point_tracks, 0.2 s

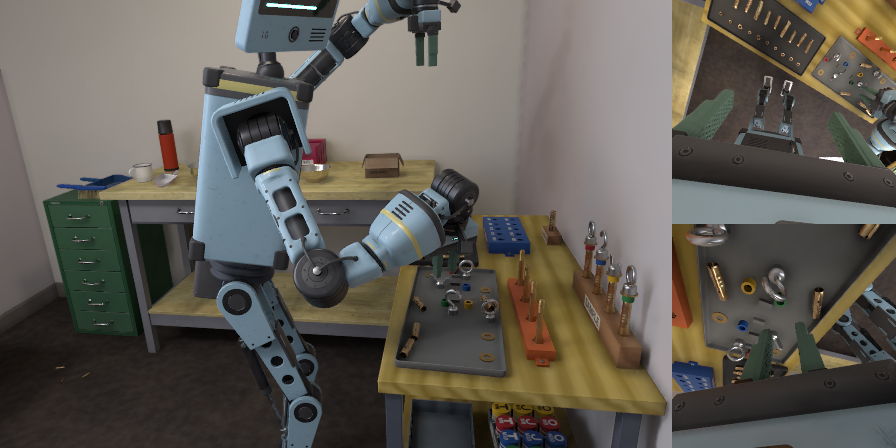R 240 99 1102, 4 78 62, -93 27 -27, 27. L 239 -431 1323, 7 95 32, 10 31 -95, 110. Base. Camera 558, -6 -95 -31
0: (449.0, 225.5, 1.027)
1: (452.8, 264.7, 1.108)
2: (434.4, 270.8, 1.095)
10: (424.8, 11.4, 1.285)
11: (432.3, 60.3, 1.262)
12: (418.8, 60.3, 1.385)
base: (0.000, 0.000, 0.000)

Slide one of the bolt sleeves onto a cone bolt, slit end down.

0: (443.0, 238.8, 1.006)
1: (439.8, 267.4, 1.107)
2: (420.4, 271.8, 1.097)
10: (424.9, 11.7, 1.286)
11: (432.3, 60.7, 1.263)
12: (418.8, 60.6, 1.386)
